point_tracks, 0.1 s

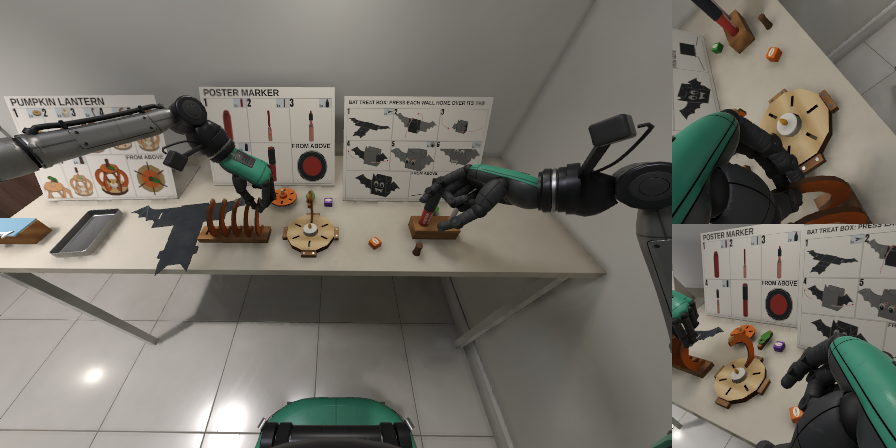R 173 -24 387, -75 53 40, -17 -73 66, 34, tips 15 13 124, 15 81 125, 7 43 74, -10 40 66, -22 39 59. L -189 -46 546, -11 66 74, -99 -8 -7, 0, tips 16 -38 124, 25 -52 124, 9 -52 125, -10 -41 58, -20 -38 54. Base. Head 0 40. Camera 487, 0 -68 -74
0: (508.2, 165.3, 0.340)
1: (442.4, 220.3, 0.369)
2: (428.0, 198.8, 0.405)
3: (0.015, 0.013, 0.124)
4: (0.015, 0.081, 0.125)
5: (0.007, 0.043, 0.074)
6: (-0.010, 0.040, 0.066)
7: (-0.022, 0.039, 0.059)
10: (248.9, 161.6, 0.456)
11: (253.4, 203.9, 0.545)
12: (261.7, 204.6, 0.546)
13: (0.016, -0.038, 0.124)
14: (0.025, -0.052, 0.124)
15: (0.009, -0.052, 0.125)
16: (-0.010, -0.041, 0.058)
17: (-0.020, -0.038, 0.054)
base: (0.000, 0.000, 0.000)
head: (0.000, 0.693)

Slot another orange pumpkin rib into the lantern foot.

0: (508.6, 165.3, 0.340)
1: (442.7, 220.4, 0.369)
2: (428.2, 198.8, 0.405)
7: (-0.021, 0.039, 0.059)
10: (246.6, 146.3, 0.432)
11: (251.7, 193.1, 0.520)
12: (260.4, 193.9, 0.522)
13: (0.018, -0.065, 0.111)
14: (0.021, -0.040, 0.119)
15: (0.005, -0.038, 0.117)
head: (0.002, 0.692)
